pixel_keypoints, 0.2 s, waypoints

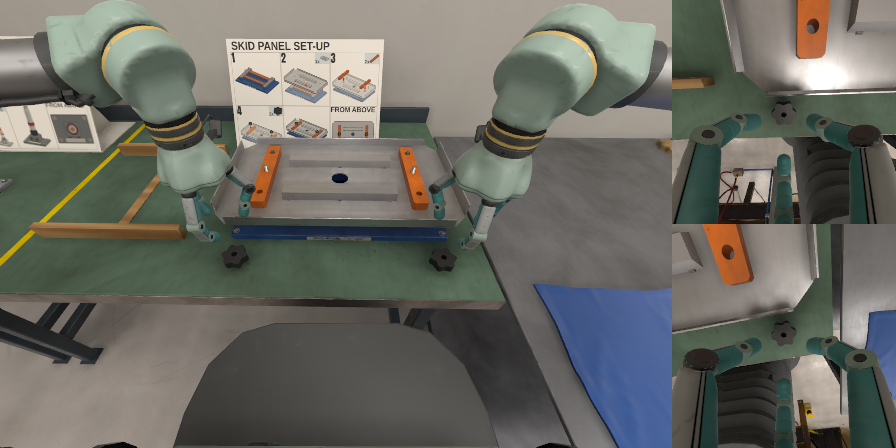R 212 0 431, 0 65 76, 74 50 -44, 59, tips 0 -38 146, 32 19 147, -32 18 146. L -199 -12 442, 0 66 75, 89 -34 30, 59, tips 0 37 147, 32 -19 147, -33 -19 147. Base. Head 0 48. Camera 1295, 0 -67 -75

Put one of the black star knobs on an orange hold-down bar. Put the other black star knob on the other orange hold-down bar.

R646459574597515558639552558i501500500m500500500 L364446574410510556369533559t500501500i501500500m500500500 B500500500
